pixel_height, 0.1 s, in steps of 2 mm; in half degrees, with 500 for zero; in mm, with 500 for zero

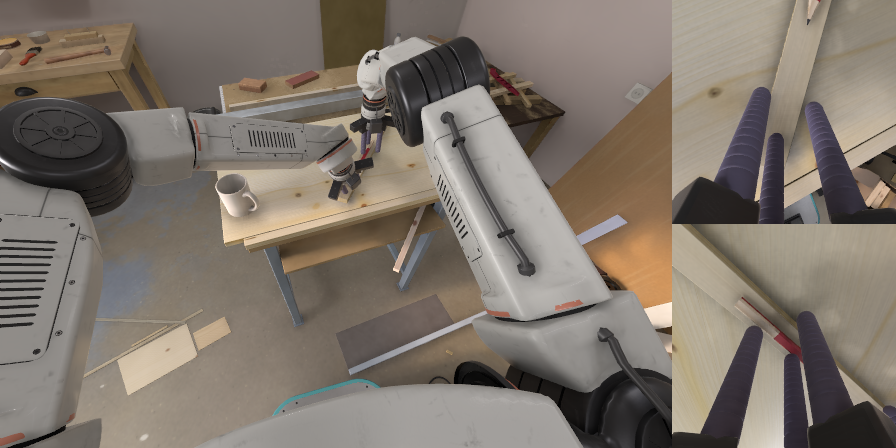R 112 550 728, 3 100 9, 92 0 -38, 40. L 38 556 566, 19 87 46, 97 -25 8, 40. Camera 1503, 0 80 60, 100 0 0

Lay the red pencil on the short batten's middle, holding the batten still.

R369144481500500500500 L348183473500500500495
